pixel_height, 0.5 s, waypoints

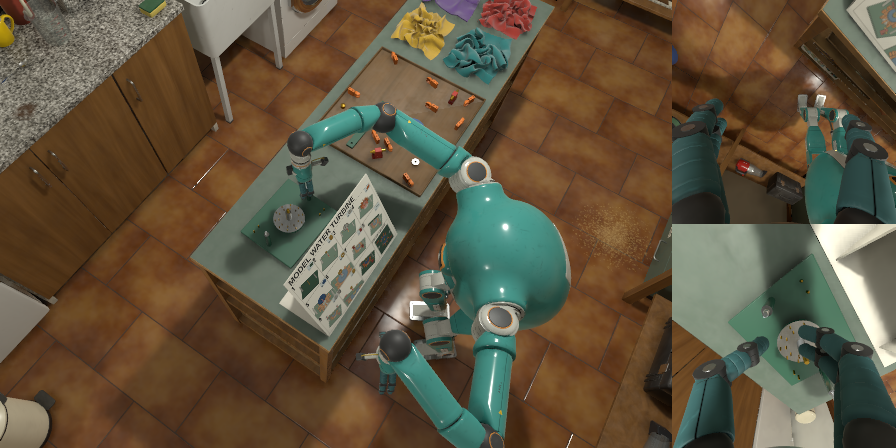R -73 1368 765, -1 100 -2, 35 -2 -94, 32, tips 0 -25 145, 12 24 147, -12 24 147. L 164 1351 214, 1 100 0, -3 0 100, 126, tips 0 75 145, 12 -74 147, -12 -74 147. Base. Camera 1520, 2 91 42, 100 -2 0

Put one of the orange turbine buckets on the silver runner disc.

R331161133501434499500t500500500i500500500m500500500 L383361170500500500500 B500500500
